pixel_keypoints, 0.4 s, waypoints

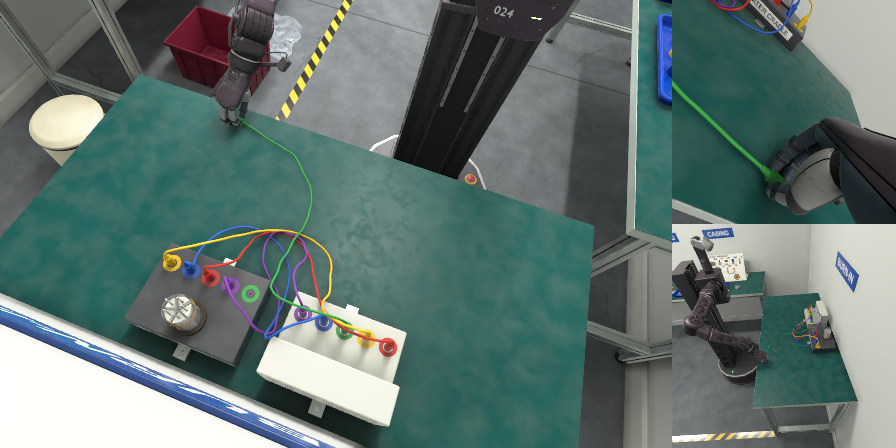R -221 -241 886, -11 41 90, -53 74 -40, 7, tips 12 30 104, 20 49 105, 4 49 105, -8 33 50, -18 33 45. Base. Camera 713, 6 -44 -90

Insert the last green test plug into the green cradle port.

R395276488405332488399340491t502522491i498488496m501489495r499502497l500501499 B500500500
